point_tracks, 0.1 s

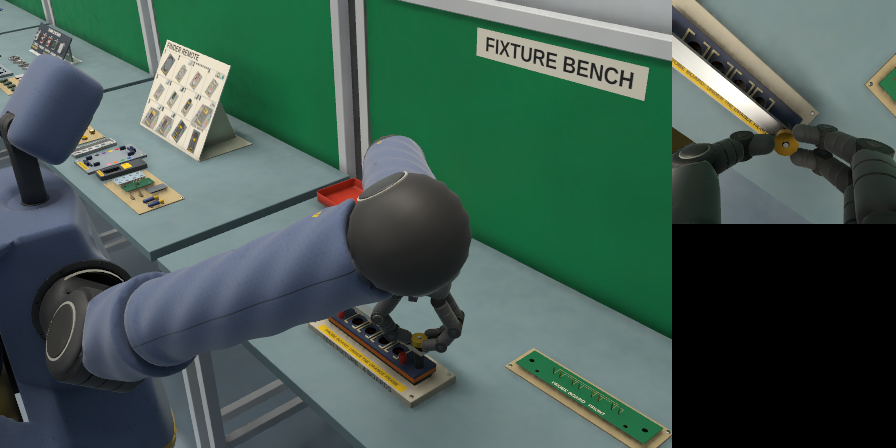R 143 208 1322, 6 87 49, 96 8 -26, 17, tips 0 -21 158, 15 19 159, -15 18 159. Base. Camera 927, -5 -87 -49
0: (416.7, 284.9, 1.264)
1: (406.4, 340.7, 1.327)
2: (427.5, 343.3, 1.318)
3: (0.000, -0.021, 0.158)
4: (0.015, 0.019, 0.159)
5: (-0.015, 0.018, 0.159)
base: (0.000, 0.000, 0.000)

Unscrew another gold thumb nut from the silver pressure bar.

0: (417.1, 285.5, 1.263)
1: (410.7, 342.4, 1.323)
2: (423.7, 342.6, 1.320)
3: (0.000, -0.015, 0.155)
4: (0.015, 0.014, 0.157)
5: (-0.015, 0.014, 0.157)
